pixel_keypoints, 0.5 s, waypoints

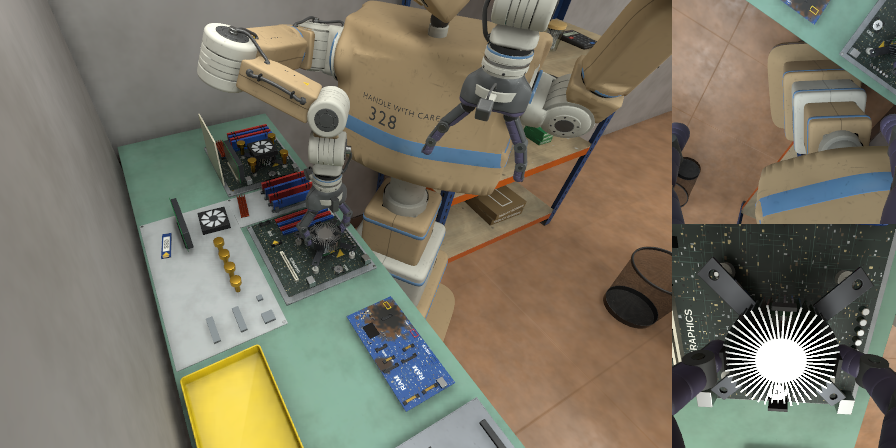R -24 22 901, -4 71 71, 87 -32 37, 68, tips 0 -45 146, 0 40 146. L 221 -104 631, -3 70 71, -89 -34 30, 126, tips 0 75 146, 0 -74 147. Base. Camera 719, 3 -70 -71

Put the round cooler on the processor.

R490463515475529517502513510t500548483i500436464 L658298500 B500500500
